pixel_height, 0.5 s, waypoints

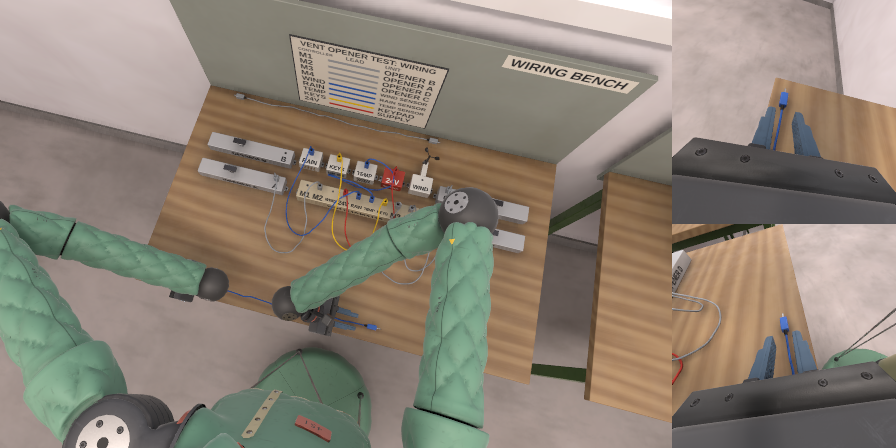R 41 1211 62, 80 57 -19, -23 0 -97, 25. L -493 1211 187, -80 58 18, 22 0 97, 25. Base. Camera 1265, 0 96 28, 100 0 0

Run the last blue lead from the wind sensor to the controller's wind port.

R367325018501498500500 L155274018501501500500 B500500500
